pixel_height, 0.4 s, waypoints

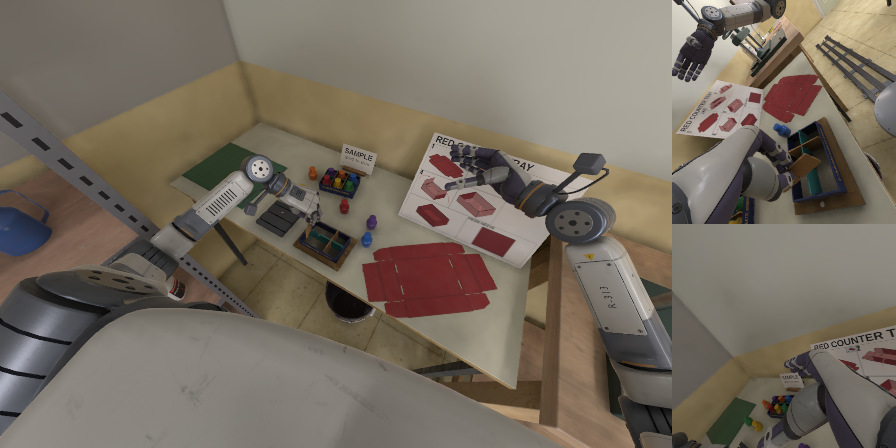R 259 328 388, -89 29 36, 36 -8 93, 96, tips 15 -12 123, 21 106 124, 4 106 125, -13 107 122, -28 104 102. L -79 563 417, 13 99 12, -95 9 30, 0, tips 15 -39 124, 23 -52 126, 7 -53 125, -10 -42 56, -22 -41 51. Base. Camera 673, 0 81 58, 100 0 0

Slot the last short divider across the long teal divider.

R453166346500500500500 L317224096498525499500t502487495i498507497m499506497r500501500l500500500 B500500500
